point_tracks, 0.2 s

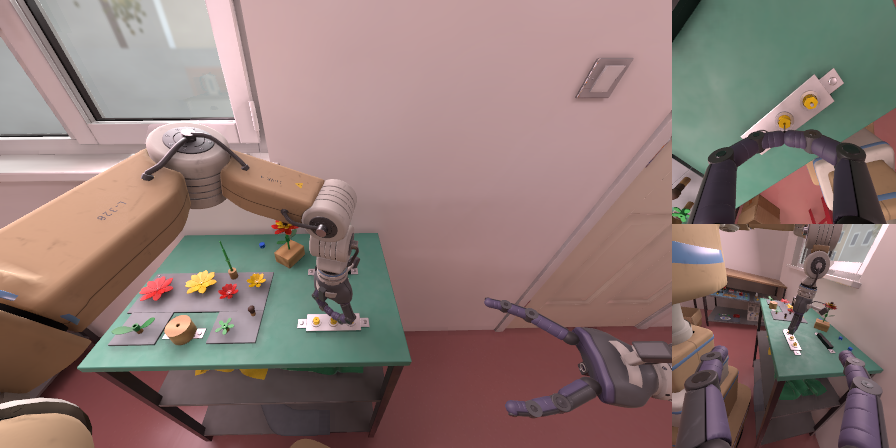R 261 193 346, -94 1 35, 23 -73 65, 126, tips 0 -74 146, 0 74 147. L -9 218 531, -1 80 60, 79 37 -49, 0, tips 0 7 130, 0 -5 131. Base. Camera 530, 0 -80 -60
0: (609.5, 364.3, 0.305)
1: (517.3, 407.3, 0.299)
2: (493.1, 302.7, 0.394)
3: (0.000, -0.074, 0.146)
4: (0.000, 0.074, 0.147)
10: (331.5, 282.3, 0.460)
11: (334.7, 317.4, 0.526)
12: (328.1, 312.5, 0.536)
13: (0.000, 0.007, 0.130)
14: (0.000, -0.005, 0.131)
base: (0.000, 0.000, 0.000)

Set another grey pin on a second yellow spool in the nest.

0: (609.6, 364.3, 0.304)
1: (517.4, 407.4, 0.299)
2: (493.2, 302.7, 0.394)
10: (331.4, 282.6, 0.461)
11: (334.7, 317.6, 0.528)
12: (328.1, 312.8, 0.538)
13: (0.000, 0.001, 0.126)
14: (0.000, 0.004, 0.124)
base: (0.000, 0.000, -0.001)
